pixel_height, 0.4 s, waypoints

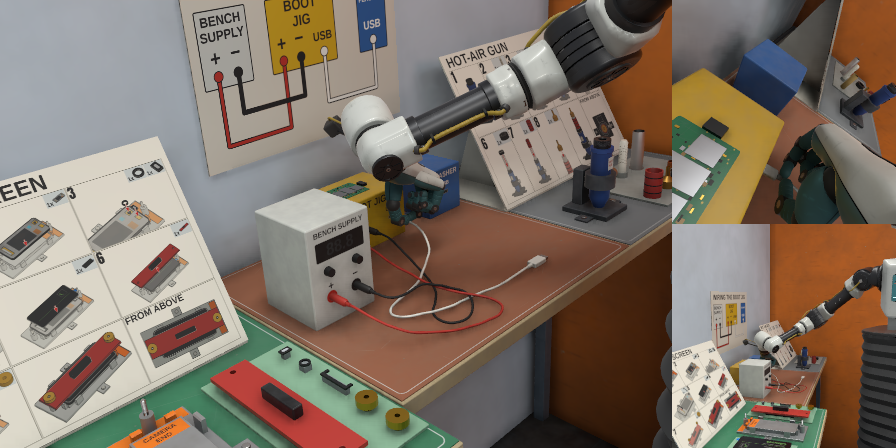R 77 478 1076, -8 100 3, 76 4 65, 0, tips 14 38 106, 19 53 108, 7 45 63, -10 43 56, -22 41 51. Base. Camera 514, -4 40 92, 100 9 0

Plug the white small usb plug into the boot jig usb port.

R404222037500500500500t506520487i504481485m500500500r499500499l500500500
